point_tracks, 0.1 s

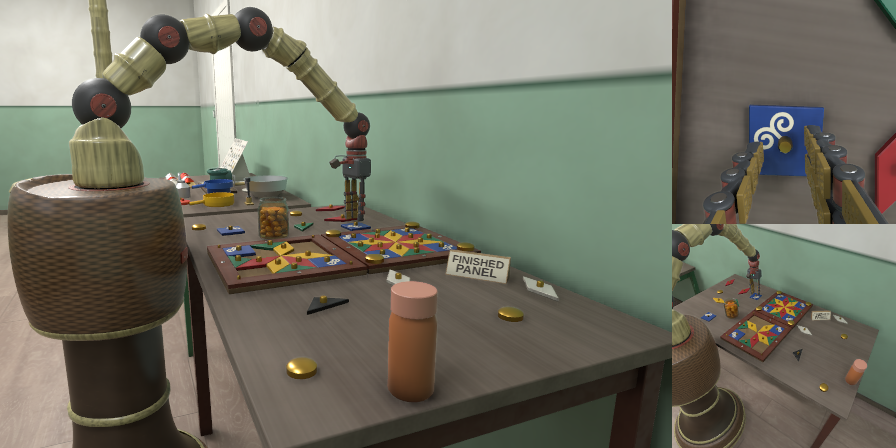R 64 -34 1547, 0 98 22, -55 -18 82, 36. Base. Camera 371, 0 -97 -23
0: (355.3, 175.4, 1.520)
1: (360.2, 214.0, 1.524)
2: (350.0, 211.1, 1.570)
base: (0.000, 0.000, 0.000)

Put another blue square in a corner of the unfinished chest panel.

0: (355.1, 175.8, 1.519)
1: (360.1, 214.4, 1.523)
2: (349.8, 211.4, 1.569)
